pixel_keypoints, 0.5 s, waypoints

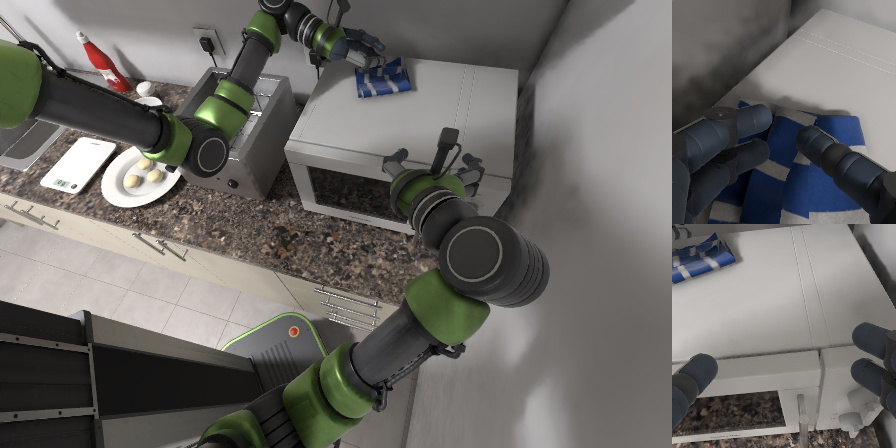R 151 -98 475, 33 -52 79, 94 24 -23, 79, tips 0 -49 145, 12 48 146, -12 47 146. L 96 -383 696, 93 6 37, 15 85 -51, 14, tips 0 16 145, 12 -16 146, -12 -16 146. Camera 1669, -9 -48 -87

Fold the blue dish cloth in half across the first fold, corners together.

R588458499563396500630416498t500500500i500500500m500500500 L502257470553278476550255464t500501501i500499501m500499501
